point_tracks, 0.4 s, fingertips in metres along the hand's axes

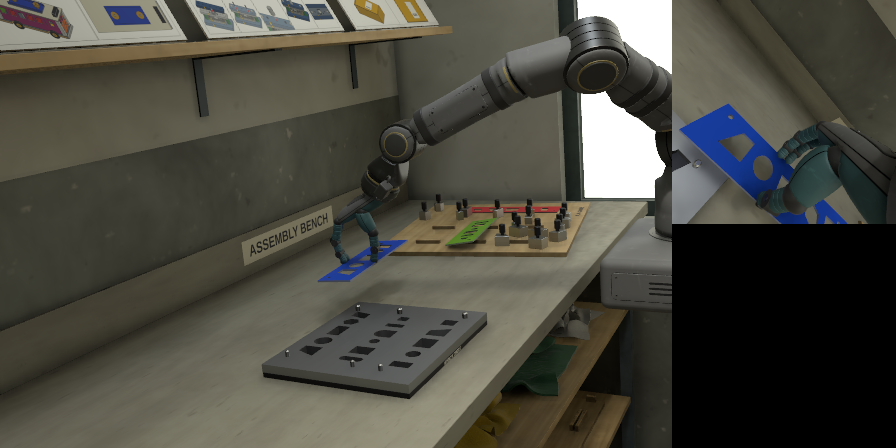R 38 55 1354, 15 97 19, -87 3 49, 44, tips 12 10 105, 17 66 106, 3 68 105. Base. Camera 433, -10 -97 -21
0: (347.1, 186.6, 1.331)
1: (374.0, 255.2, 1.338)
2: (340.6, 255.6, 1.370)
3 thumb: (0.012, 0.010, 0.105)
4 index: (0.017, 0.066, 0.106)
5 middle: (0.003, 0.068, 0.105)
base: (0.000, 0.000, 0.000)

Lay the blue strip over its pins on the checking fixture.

0: (322.7, 204.9, 1.201)
1: (345.7, 281.5, 1.214)
2: (317.9, 279.9, 1.239)
3 thumb: (0.014, 0.027, 0.103)
4 index: (0.017, 0.056, 0.104)
5 middle: (0.004, 0.062, 0.104)
